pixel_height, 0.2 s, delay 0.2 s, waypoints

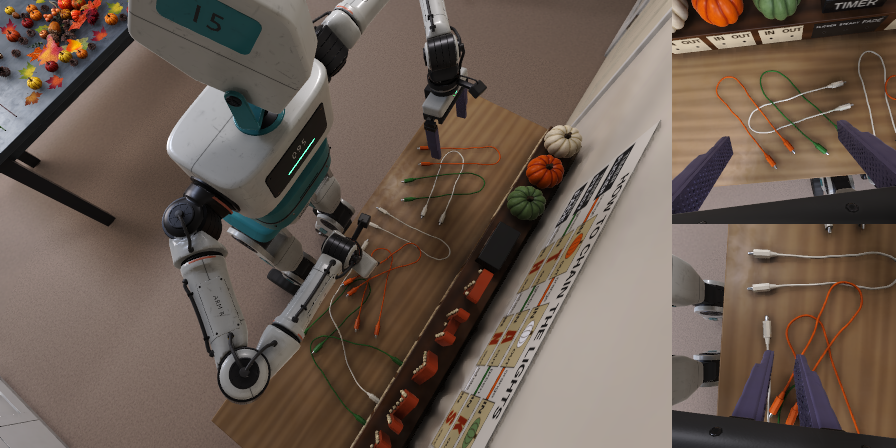R -19 1044 264, 17 97 19, 76 0 -65, 25. L 212 906 550, 22 97 -14, -54 0 -84, 128. Base. Camera 1123, -8 94 32, 100 9 0

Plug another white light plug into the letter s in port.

R361240067501478500500 L448133218499500500500 B500500500
